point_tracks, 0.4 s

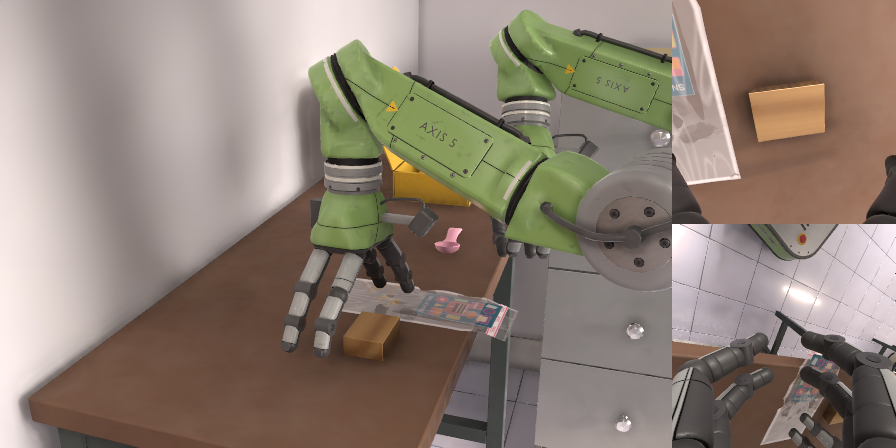R 231 28 899, -5 100 -6, 4 -6 -100, 28, tips 18 -21 145, 18 23 145, -18 23 145, -18 -18 145. L 20 108 784, 1 97 25, -48 22 -85, 126, tips 18 101 127, 18 -103 128, -18 -103 128, -18 100 130. Base. Camera 1175, -3 -94 -35
0: (523.6, 150.3, 0.907)
1: (515.1, 246.3, 0.923)
2: (526.8, 245.2, 0.875)
3: (0.018, -0.021, 0.145)
4: (0.018, 0.023, 0.145)
5: (-0.018, 0.023, 0.145)
6: (-0.018, -0.018, 0.145)
10: (352.5, 215.1, 0.754)
11: (319.3, 347.3, 0.722)
12: (381.9, 301.1, 0.846)
13: (0.018, 0.101, 0.127)
14: (0.018, -0.103, 0.128)
15: (-0.018, -0.103, 0.128)
16: (-0.018, 0.100, 0.130)
base: (0.000, 0.000, 0.000)

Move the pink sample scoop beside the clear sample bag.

0: (501.6, 139.8, 0.925)
1: (490.9, 232.7, 0.955)
2: (515.0, 234.2, 0.902)
3: (0.018, -0.026, 0.147)
4: (0.018, 0.026, 0.147)
5: (-0.018, 0.026, 0.147)
6: (-0.018, -0.026, 0.147)
10: (330.4, 210.1, 0.757)
11: (289.0, 339.6, 0.730)
12: (346.9, 292.5, 0.858)
13: (0.018, 0.102, 0.126)
15: (-0.018, -0.102, 0.128)
16: (-0.018, 0.102, 0.128)
